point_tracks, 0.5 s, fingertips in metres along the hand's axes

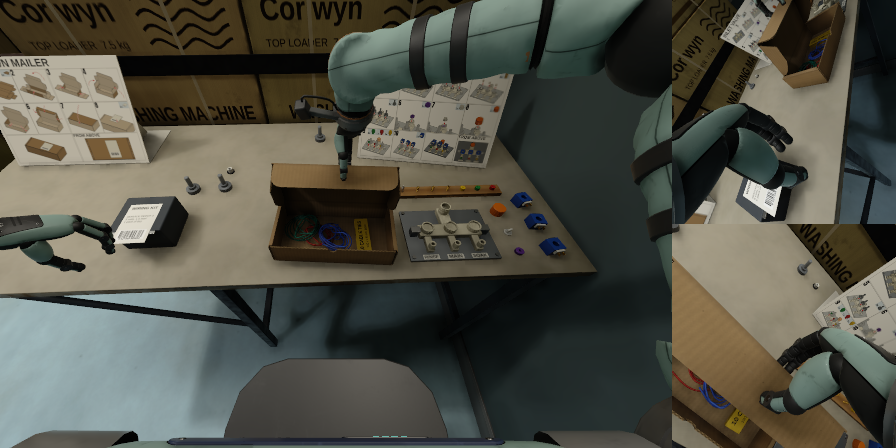R 16 -110 504, -2 85 52, 4 -52 85, 33, tips 13 17 104, 17 62 105, 3 64 105. L -399 53 400, 0 60 80, -64 62 -46, 30, tips 13 -18 105, 17 -61 106, 3 -60 106. Base. Head 0 49. Camera 1414, 0 -60 -80
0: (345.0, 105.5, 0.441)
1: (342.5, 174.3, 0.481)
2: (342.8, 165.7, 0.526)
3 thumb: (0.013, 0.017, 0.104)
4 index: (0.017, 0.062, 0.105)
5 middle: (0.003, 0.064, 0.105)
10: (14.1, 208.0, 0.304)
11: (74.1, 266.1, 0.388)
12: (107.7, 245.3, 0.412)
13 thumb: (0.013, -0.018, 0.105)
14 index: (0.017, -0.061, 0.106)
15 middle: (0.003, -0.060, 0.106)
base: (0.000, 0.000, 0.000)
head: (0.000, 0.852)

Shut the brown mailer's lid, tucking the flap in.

0: (343.6, 130.2, 0.416)
1: (341.7, 194.3, 0.486)
2: (342.3, 177.9, 0.523)
3 thumb: (0.013, 0.017, 0.105)
4 index: (0.017, 0.061, 0.105)
10: (14.7, 207.5, 0.304)
11: (74.4, 265.6, 0.389)
12: (108.0, 244.9, 0.412)
13 thumb: (0.013, -0.017, 0.105)
14 index: (0.017, -0.060, 0.105)
15 middle: (0.003, -0.060, 0.105)
